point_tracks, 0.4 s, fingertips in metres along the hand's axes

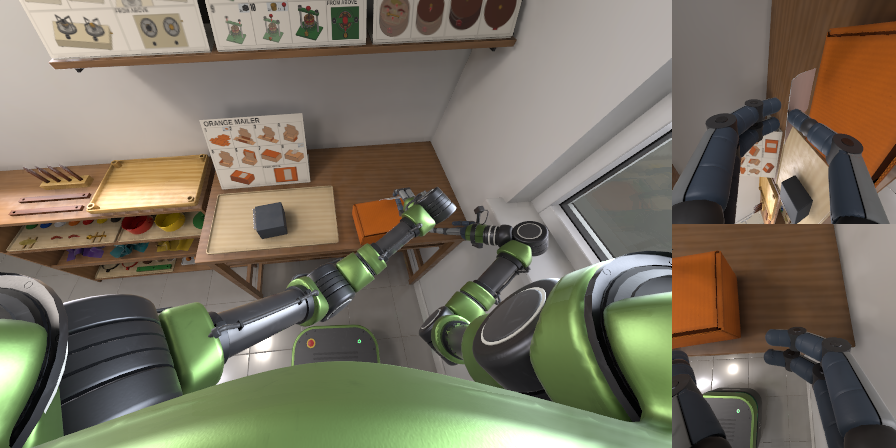R 438 8 819, -6 -18 98, 99 -11 4, 76, tips 0 -104 126, 12 -8 133, -12 -14 134. L 224 -94 800, -16 -49 86, 9 86 51, 7, tips 0 13 146, 12 -12 147, -12 -11 146. Base. Head -2 60. Camera 1665, 0 -50 -87
0: (477.3, 232.3, 0.702)
1: (442.0, 226.5, 0.817)
2: (467.4, 223.6, 0.822)
3 thumb: (0.000, -0.104, 0.126)
4 index: (0.012, -0.008, 0.133)
5 middle: (-0.012, -0.014, 0.134)
10: (413.1, 211.7, 0.697)
11: (397.5, 200.2, 0.806)
12: (397.8, 193.1, 0.793)
13 thumb: (0.000, 0.013, 0.146)
14 index: (0.012, -0.012, 0.147)
15 middle: (-0.012, -0.011, 0.146)
base: (0.000, 0.000, 0.000)
head: (-0.034, 1.046)

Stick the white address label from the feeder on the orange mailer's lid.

0: (477.3, 232.3, 0.702)
1: (442.0, 226.5, 0.817)
2: (467.3, 223.6, 0.822)
4 index: (0.012, -0.008, 0.132)
10: (411.9, 208.8, 0.703)
11: (396.2, 201.5, 0.820)
12: (396.8, 187.0, 0.792)
13 thumb: (0.000, 0.030, 0.144)
14 index: (0.012, -0.023, 0.147)
15 middle: (-0.012, -0.023, 0.147)
head: (-0.037, 1.044)
